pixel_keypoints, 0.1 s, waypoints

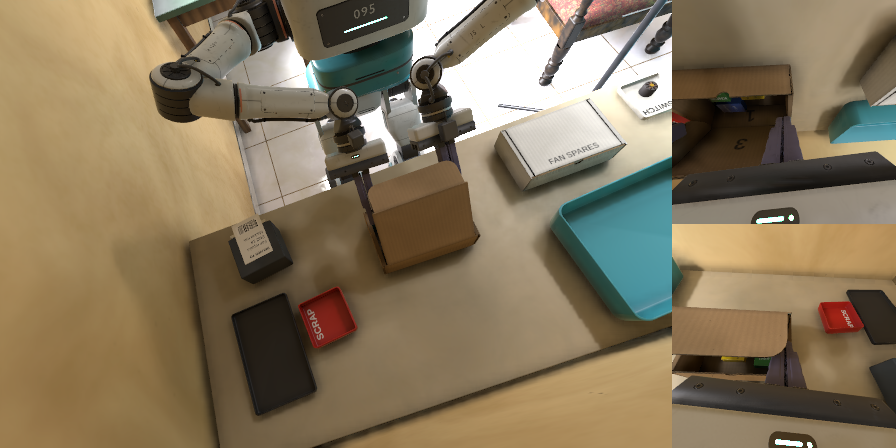R 87 -14 790, 31 89 35, -95 28 13, 2. L 270 -77 781, 34 88 34, 93 -37 4, 2. Base. Camera 846, -17 -35 -92

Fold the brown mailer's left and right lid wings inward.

R522417524543487511530493514 L602374527619448513613451513 B500500500
